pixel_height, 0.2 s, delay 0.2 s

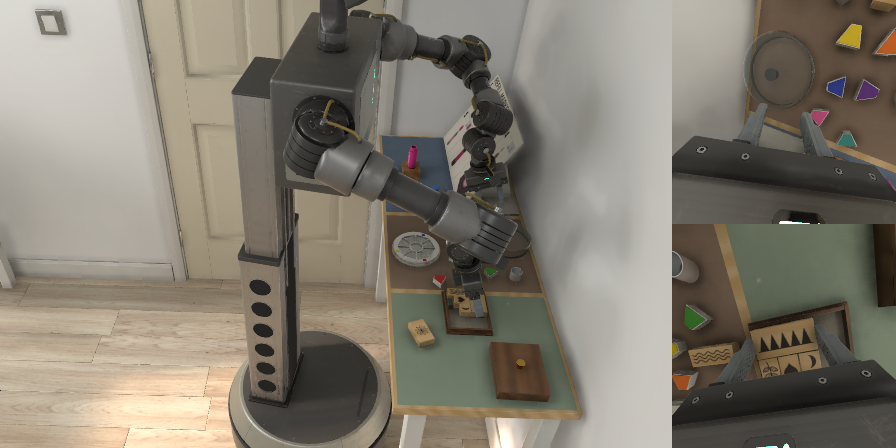R 402 1251 1175, 32 95 -1, -3 0 -100, 82. L 481 1172 1479, 33 94 -8, -94 33 1, 47. Base. Camera 1285, 2 65 76, 100 -3 0

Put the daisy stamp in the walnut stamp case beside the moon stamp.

R476297039500500500515 L491203113 B500500500
